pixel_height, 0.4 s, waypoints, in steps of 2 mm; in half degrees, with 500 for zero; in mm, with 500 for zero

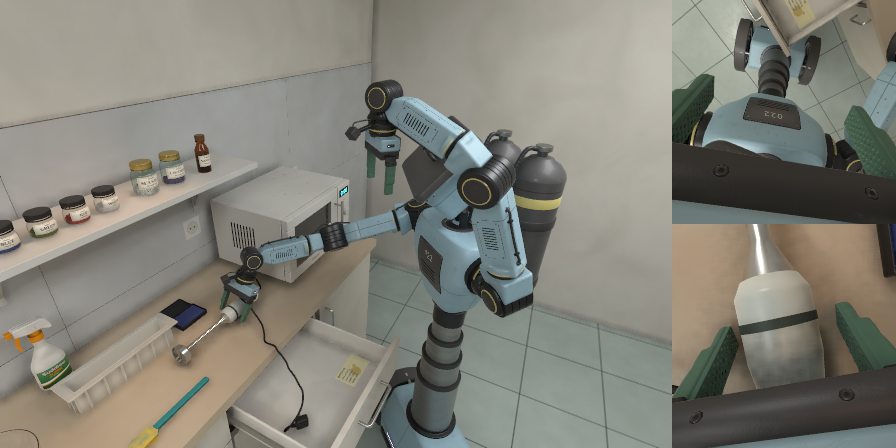R -361 893 1034, -35 89 -29, -86 -18 48, 83. L 111 352 909, 0 100 0, -27 0 96, 110. Camera 1777, 0 46 89, 100 0 0

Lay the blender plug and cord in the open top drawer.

R232311442500500500443 L378180713
